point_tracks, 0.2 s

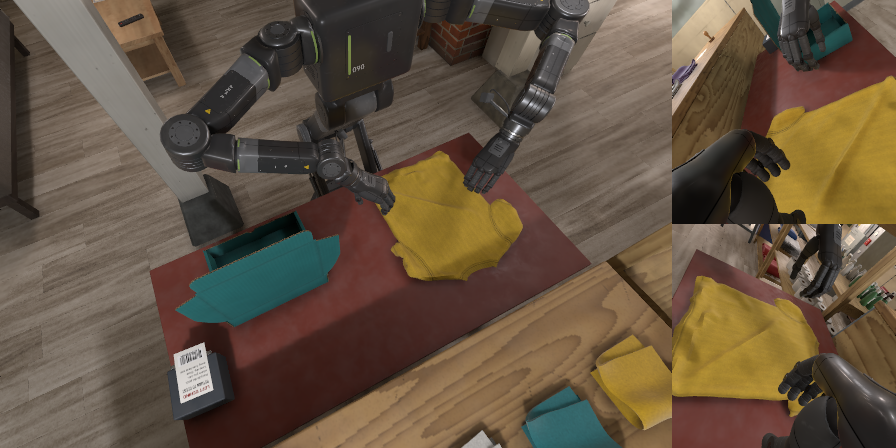R 100 -63 945, 5 48 88, 100 4 -8, 47, tips 16 16 124, 21 78 125, 4 78 125, -13 78 121, -28 80 109. L 386 -129 934, 5 48 88, 69 -65 32, 47, tips 15 -16 124, 21 -78 125, 4 -78 125, -12 -78 122, -28 -80 109. Base. Camera 932, -5 -48 -88
0: (373.2, 174.3, 0.840)
1: (359.0, 200.0, 0.948)
2: (383.0, 200.9, 0.943)
3: (0.016, 0.016, 0.124)
4: (0.021, 0.078, 0.125)
5: (0.004, 0.078, 0.125)
6: (-0.013, 0.078, 0.121)
7: (-0.028, 0.080, 0.109)
10: (490.3, 147.0, 0.829)
11: (481.6, 169.1, 0.945)
12: (467.9, 183.8, 0.924)
13: (0.015, -0.016, 0.124)
14: (0.021, -0.078, 0.125)
15: (0.004, -0.078, 0.125)
16: (-0.012, -0.078, 0.122)
17: (-0.028, -0.080, 0.109)
base: (0.000, 0.000, 0.000)

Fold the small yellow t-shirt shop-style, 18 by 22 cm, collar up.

0: (373.4, 173.5, 0.840)
1: (359.1, 199.4, 0.947)
2: (383.3, 200.2, 0.942)
3: (0.015, 0.016, 0.124)
6: (-0.012, 0.078, 0.122)
7: (-0.028, 0.081, 0.109)
10: (490.6, 146.3, 0.830)
11: (481.9, 168.5, 0.945)
12: (468.2, 183.3, 0.924)
13: (0.015, -0.015, 0.125)
14: (0.021, -0.078, 0.126)
16: (-0.013, -0.078, 0.121)
